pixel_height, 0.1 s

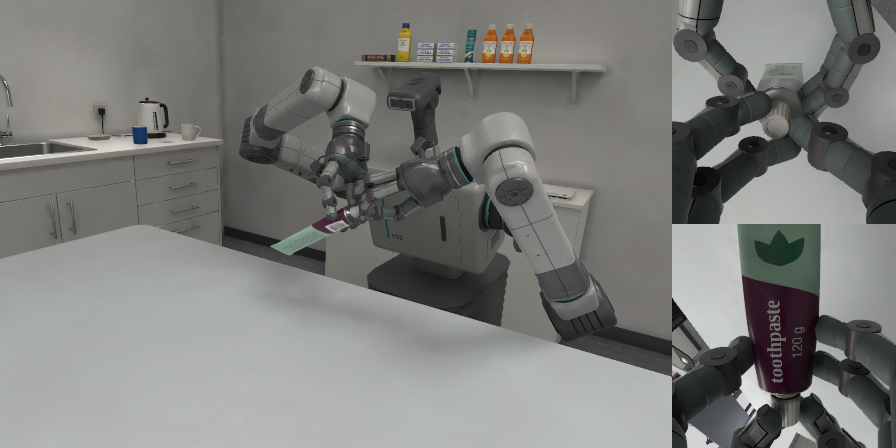R 16 218 780, -6 76 -64, 62 54 57, 29, tips 0 -23 145, 12 24 146, -12 21 146. L 54 200 763, -78 52 35, 62 60 51, 0, tips 0 11 144, 12 -15 147, -12 3 141. Camera 395, 1 28 96, 100 -4 0

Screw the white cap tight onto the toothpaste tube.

R340216177500499500485t500524490i500477491m500482494 L363209194500500500502t500501499i500499499m500496501
